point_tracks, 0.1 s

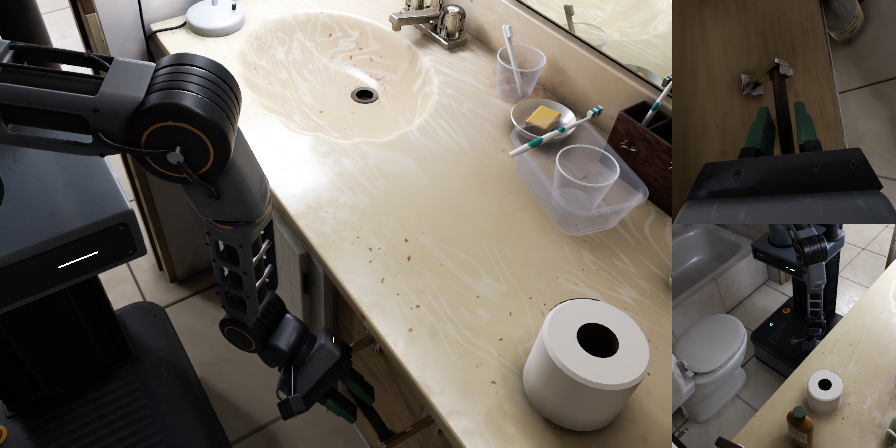R 30 248 874, 75 64 15, -66 73 21, 27. Camera 1433, 0 -68 -74
0: (290.7, 348.0, 0.856)
1: (367.4, 389.0, 0.869)
2: (345.1, 411.4, 0.879)

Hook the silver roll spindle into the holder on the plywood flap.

0: (287.0, 347.0, 0.849)
1: (367.0, 385.6, 0.861)
2: (339.3, 413.5, 0.873)
